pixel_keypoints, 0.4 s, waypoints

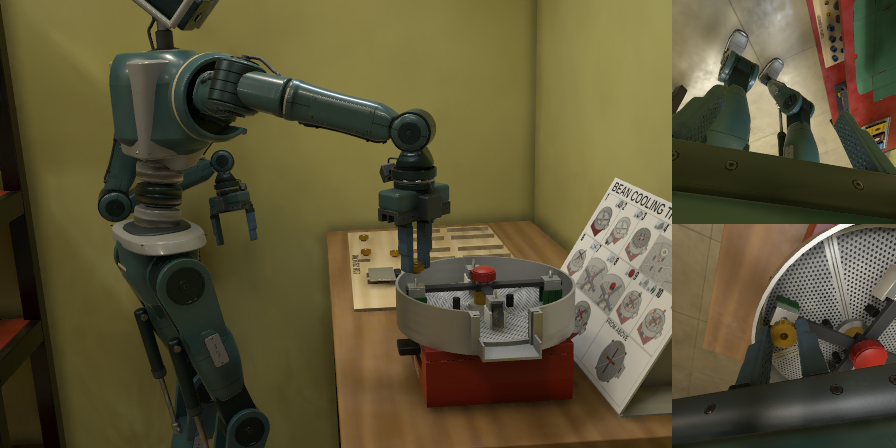R 125 60 1195, 4 97 23, 79 -17 58, 24. L -268 39 2036, 17 98 3, 82 -12 -56, 110. Base. Camera 549, -5 -97 -24

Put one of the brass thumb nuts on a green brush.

R577454503571568505586561500
